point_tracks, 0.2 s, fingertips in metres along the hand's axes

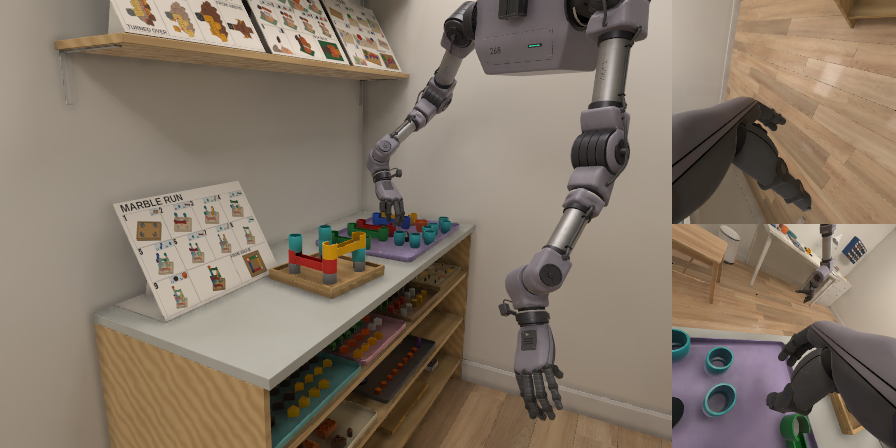R 196 -12 1611, 1 97 24, 33 22 -92, 50, tips 15 14 124, 23 79 126, 5 80 125, -11 40 66, -27 38 59. L 429 342 954, 53 84 9, 64 -47 60, 96, tips 15 12 123, 26 -105 124, 5 -106 125, -16 -106 122, -40 -102 103. Base. Camera 1224, 0 -97 -24
0: (393.0, 184.8, 1.583)
1: (387.7, 217.4, 1.643)
2: (396.7, 221.8, 1.579)
3 thumb: (0.015, 0.014, 0.124)
4 index: (0.023, 0.079, 0.126)
5 middle: (0.005, 0.080, 0.125)
6 ring: (-0.011, 0.040, 0.066)
7 little: (-0.027, 0.038, 0.059)
10: (517.4, 343.1, 0.944)
11: (557.1, 372.7, 0.989)
12: (535.8, 412.0, 0.919)
13 thumb: (0.015, 0.012, 0.123)
14 index: (0.026, -0.105, 0.124)
15 middle: (0.005, -0.106, 0.125)
16 ring: (-0.016, -0.106, 0.122)
17 little: (-0.040, -0.102, 0.103)
base: (0.000, 0.000, 0.000)

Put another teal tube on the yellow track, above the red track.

0: (398.0, 185.7, 1.625)
1: (393.3, 217.4, 1.687)
2: (401.0, 221.8, 1.621)
4 index: (0.024, 0.079, 0.126)
10: (517.3, 343.1, 0.944)
11: (557.0, 372.7, 0.989)
12: (535.7, 412.0, 0.919)
